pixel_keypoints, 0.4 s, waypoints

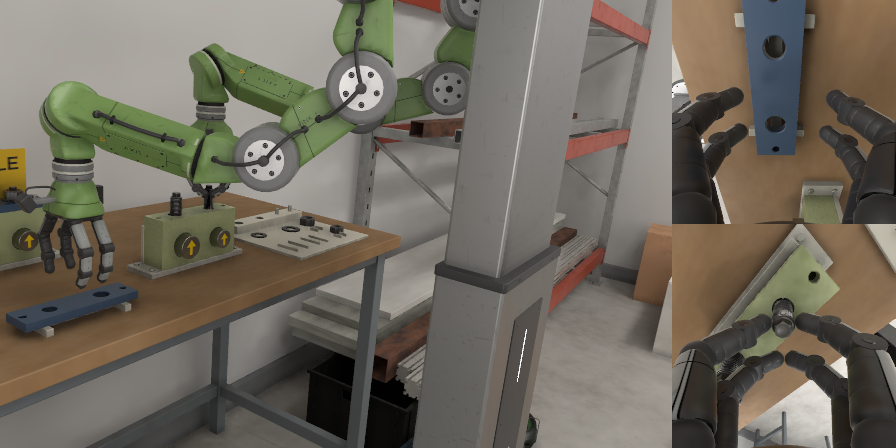R -266 -69 1285, -8 97 25, 98 3 19, 19, tips 18 -18 146, 18 18 146, -18 8 143, -18 -8 143. L -421 74 993, -8 96 25, -82 -21 54, 70, tips 18 44 147, 18 -42 147, -18 -42 147, -18 43 147. Base. Camera 426, 9 -96 -25

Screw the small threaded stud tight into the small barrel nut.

R381364507374451499384448516t500500499i500500500m500500500r500500500 L239459500224555501258577499t500500500i500500500m500500500r500500500 B500500500
